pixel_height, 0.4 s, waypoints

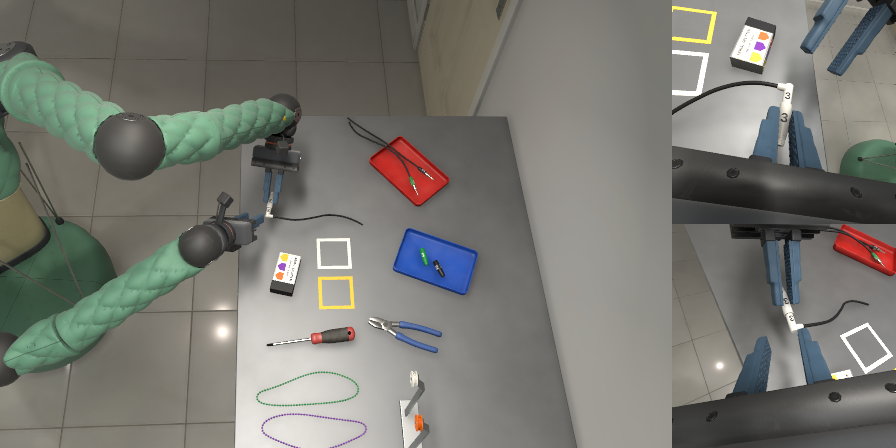R -97 1395 784, 45 60 67, 89 -37 -26, 30. L -56 1418 856, -10 65 -76, -99 0 14, 12. Camera 1505, 6 87 49, 100 -7 0

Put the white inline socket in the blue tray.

R259210115500500500500 L271198088499517500488
